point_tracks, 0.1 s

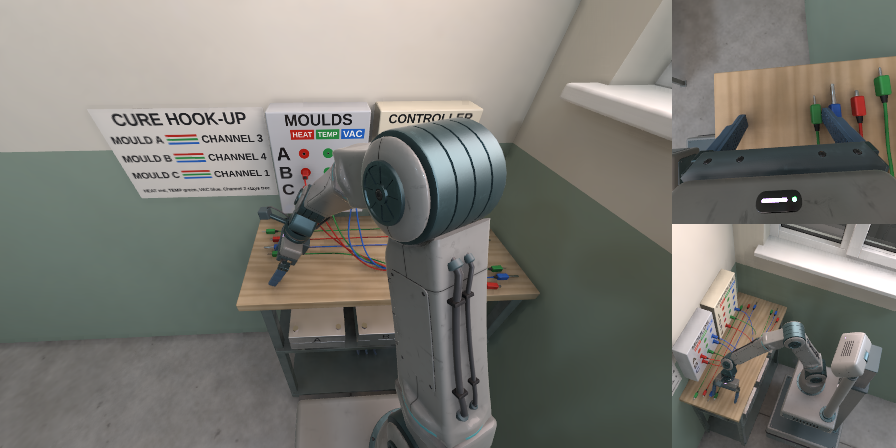R -160 108 673, -50 68 54, -5 -64 76, 108. Base. Camera 539, 0 -76 -65
0: (294.0, 233.6, 0.608)
1: (272.6, 282.4, 0.624)
2: (278.7, 245.9, 0.722)
base: (0.000, 0.000, 0.000)

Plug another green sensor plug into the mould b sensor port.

0: (294.0, 233.7, 0.608)
1: (272.7, 282.5, 0.624)
2: (278.8, 246.1, 0.722)
